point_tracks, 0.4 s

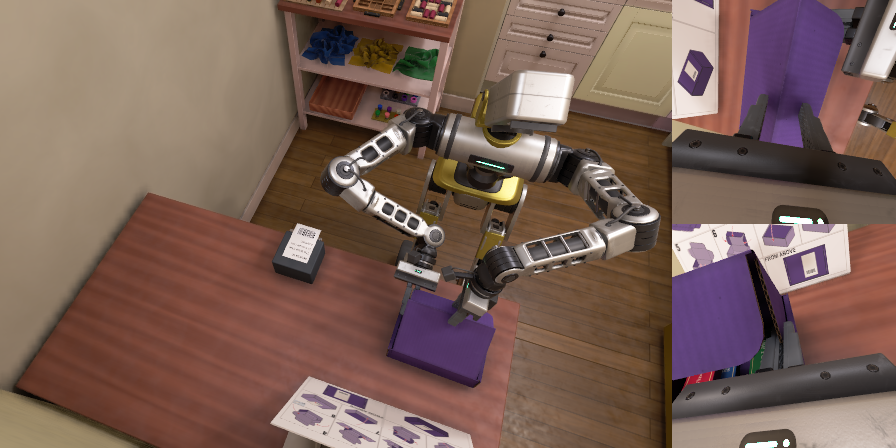R 180 226 1148, -34 93 -13, -92 -30 25, 2. L 285 211 1053, -26 62 74, 36 -65 67, 40. Base. Camera 2059, -3 -51 -86
0: (419.1, 266.6, 1.164)
1: (408.6, 311.8, 1.145)
2: (400.3, 308.8, 1.151)
10: (480.3, 285.9, 0.964)
11: (457.2, 301.9, 1.073)
12: (452.6, 321.7, 1.033)
base: (0.000, 0.000, 0.000)

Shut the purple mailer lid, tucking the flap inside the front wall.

0: (419.4, 266.8, 1.160)
1: (407.7, 311.9, 1.142)
2: (400.3, 309.0, 1.147)
10: (476.3, 297.9, 0.974)
11: (454.1, 311.4, 1.085)
12: (449.2, 331.7, 1.046)
